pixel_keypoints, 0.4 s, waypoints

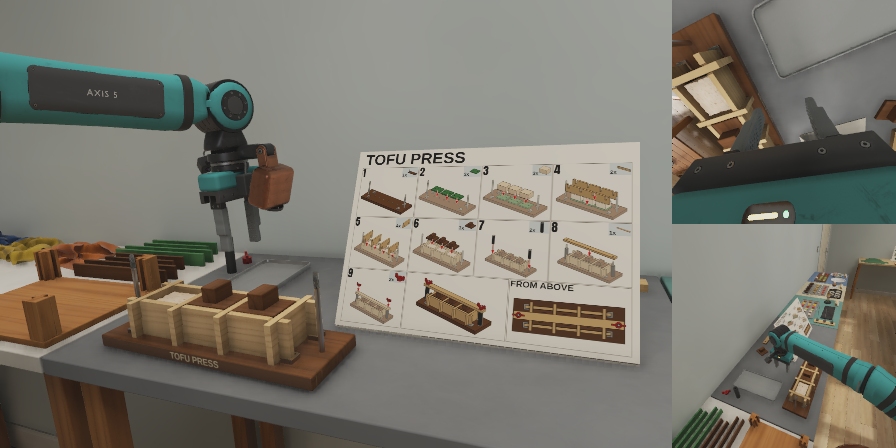R -164 27 862, 11 98 19, 55 -22 81, 58. Base. Camera 1185, -7 -97 -22

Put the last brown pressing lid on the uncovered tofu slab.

R438418665433512665460500649 B500500500
